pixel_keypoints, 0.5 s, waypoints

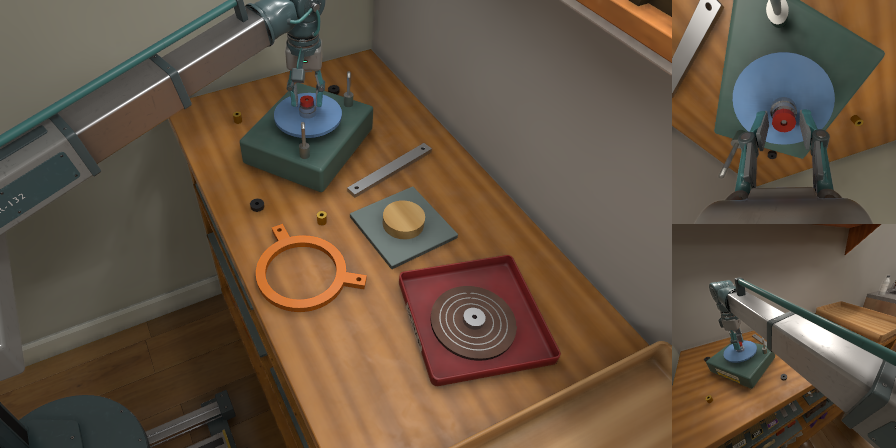R -64 -275 1281, 1 67 75, -100 -3 4, 41. Base. Camera 916, -1 -66 -75

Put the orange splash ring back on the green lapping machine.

R467222474488297477452298475 B500500500
